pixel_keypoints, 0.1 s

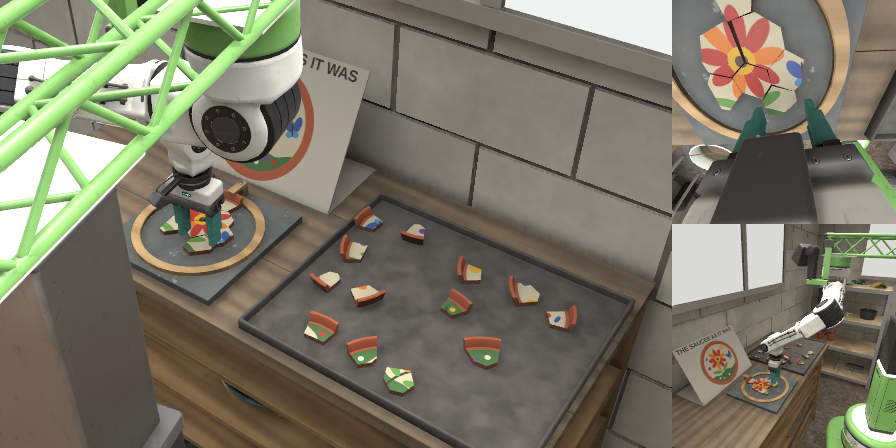R -257 16 1648, -1 77 64, 89 29 -34, 57. Base. Camera 1970, 1 -77 -63

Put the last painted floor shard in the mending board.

R377421490366487493399511487 B500500500
